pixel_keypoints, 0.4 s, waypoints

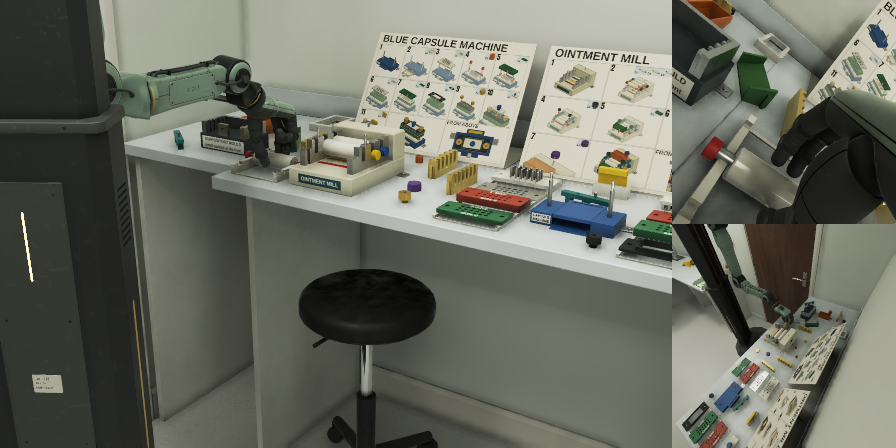R -141 -160 1850, 10 87 47, 55 -45 71, 43, tips 20 25 149, 31 87 150, 9 87 150, -14 48 80. Base. Camera 533, -1 -94 -35

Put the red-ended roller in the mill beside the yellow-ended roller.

R431323502431404503446390500t500501500i500499500r500500500
